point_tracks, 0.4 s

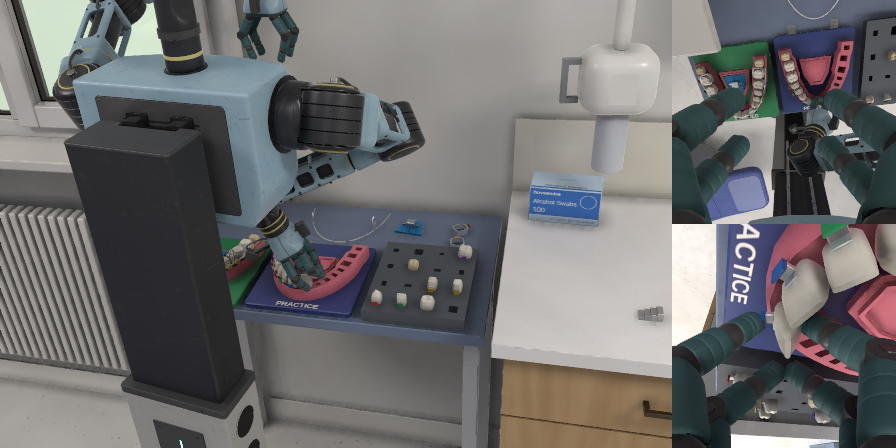R -49 110 1505, 51 74 43, -4 -48 87, 21, tips 19 -20 131, 19 17 131, -19 8 128, -19 -7 128. L -136 -358 1495, 8 86 50, 92 14 -38, 50, tips 19 33 131, 19 -33 131, -19 -33 131, -19 33 131. Base. Camera 913, -8 -86 -50
0: (280.5, 233.1, 1.453)
1: (311.7, 280.7, 1.487)
2: (311.6, 270.0, 1.523)
3: (0.019, -0.020, 0.131)
4: (0.019, 0.017, 0.131)
5: (-0.019, 0.008, 0.128)
6: (-0.019, -0.007, 0.128)
10: (262.4, -7.6, 1.435)
11: (284.7, 52.0, 1.482)
12: (255.2, 50.5, 1.508)
13: (0.019, 0.033, 0.131)
14: (0.019, -0.033, 0.131)
15: (-0.019, -0.033, 0.131)
16: (-0.019, 0.033, 0.131)
base: (0.000, 0.000, 0.000)

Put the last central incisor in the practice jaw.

0: (280.8, 233.6, 1.454)
1: (311.9, 281.8, 1.486)
2: (311.7, 269.9, 1.525)
3: (0.019, -0.024, 0.131)
4: (0.019, 0.020, 0.131)
5: (-0.019, 0.011, 0.128)
6: (-0.019, -0.011, 0.128)
10: (262.4, -7.6, 1.435)
11: (284.8, 52.1, 1.482)
12: (255.1, 50.5, 1.508)
